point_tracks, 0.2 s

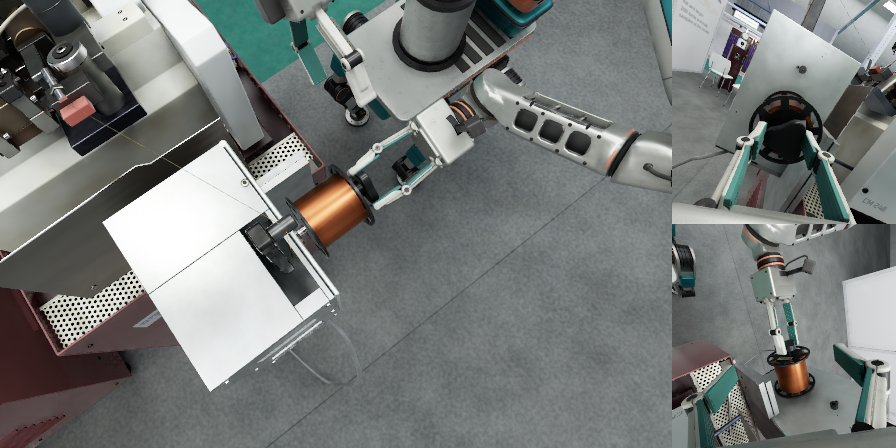R 7 -193 622, 40 68 61, 44 44 -78, 138. L 56 -64 716, -80 58 -13, -58 -81 -7, 54. Camera 1578, -2 -24 -97
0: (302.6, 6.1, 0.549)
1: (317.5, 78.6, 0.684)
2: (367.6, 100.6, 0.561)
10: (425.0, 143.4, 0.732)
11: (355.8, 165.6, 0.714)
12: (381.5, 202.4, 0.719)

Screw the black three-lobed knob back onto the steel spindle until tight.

0: (302.5, 6.5, 0.549)
1: (317.4, 78.9, 0.684)
2: (367.4, 100.9, 0.561)
10: (423.9, 144.7, 0.734)
11: (359.5, 169.6, 0.702)
12: (375.7, 200.1, 0.736)
